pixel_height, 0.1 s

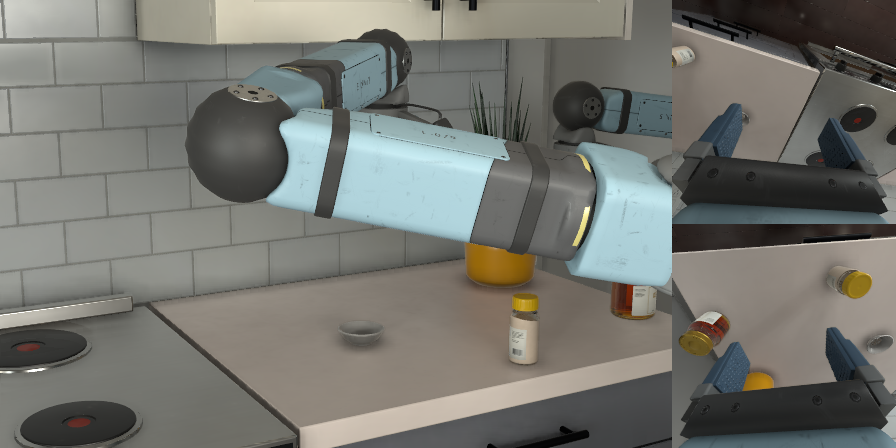R 370 309 1518, 0 100 0, -82 0 -57, 94. L 54 226 1244, 0 100 2, -83 1 -55, 94. Camera 514, 0 21 98, 100 0 0

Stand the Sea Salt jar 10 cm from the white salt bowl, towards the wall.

R572216205 L399203274505508502500
